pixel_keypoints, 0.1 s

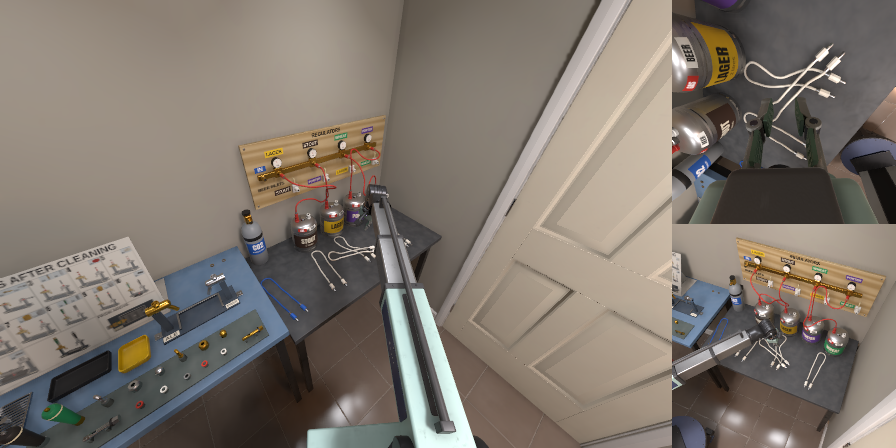R 130 5 1086, -13 56 82, 81 54 -24, 28. Head -4 38. Camera 865, 0 -79 -62

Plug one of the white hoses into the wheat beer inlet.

R538473538532495533538504520 E499500
